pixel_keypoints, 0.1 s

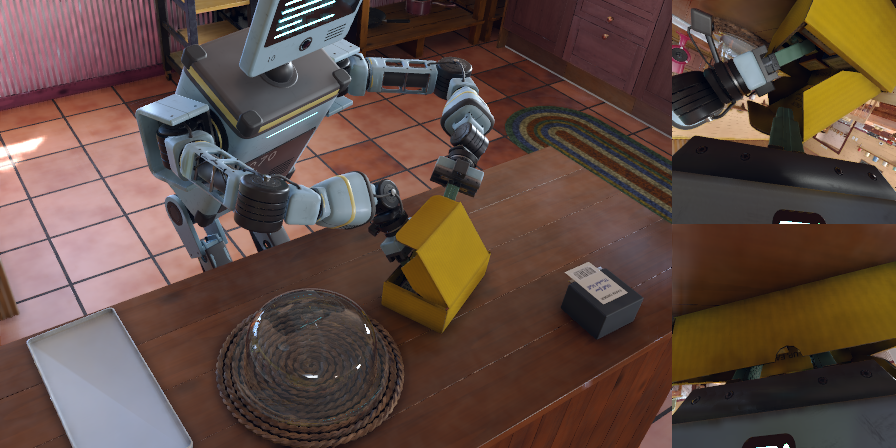R 203 112 1573, 52 82 23, 54 -53 66, 53. L 249 -35 1567, -36 79 -49, 93 37 -7, 0. Base. Camera 1104, 5 -78 -63

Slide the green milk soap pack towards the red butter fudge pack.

R562511501582589501595561501 L622417500 B500500500
